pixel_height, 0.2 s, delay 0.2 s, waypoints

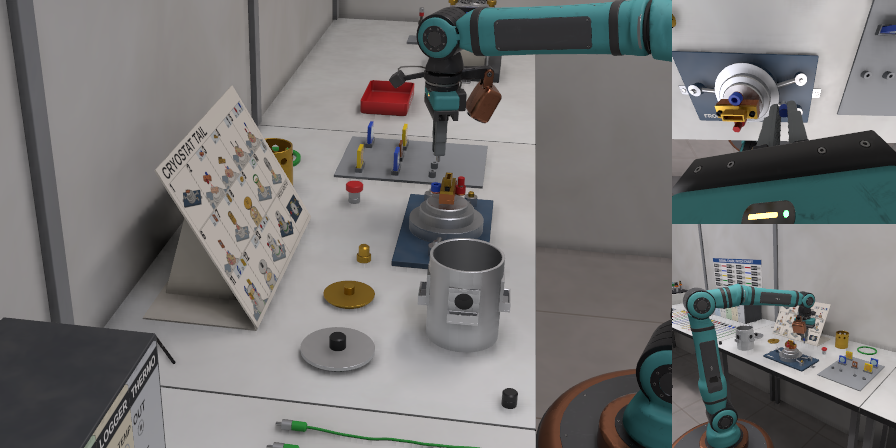R 203 688 1763, 0 100 0, -8 0 100, 11. Camera 827, 0 44 90, 100 -1 0

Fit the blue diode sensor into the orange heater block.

R437157148501499500489
